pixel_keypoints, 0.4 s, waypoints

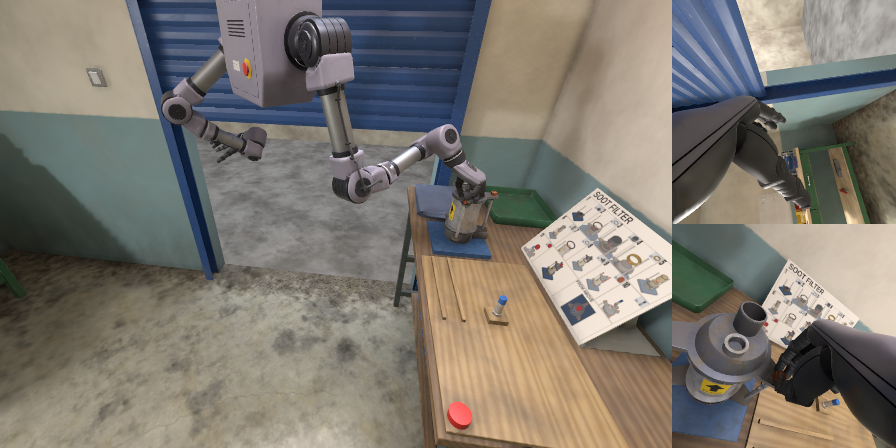R 430 -82 1007, 4 85 53, 95 14 -29, 8, tips 11 32 123, 21 56 125, 5 54 125, -12 43 56, -28 40 51. L -522 -309 1362, -84 54 5, 37 64 -68, 96, tips 15 12 123, 26 -105 124, 5 -106 125, -16 -106 122, -40 -102 103. Base. Camera 1543, 1 -84 -54

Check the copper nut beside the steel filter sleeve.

R637410501627461500632462500t512536482i498480490m500482489r500500500l500500500 L404372500t500500500 B500500500
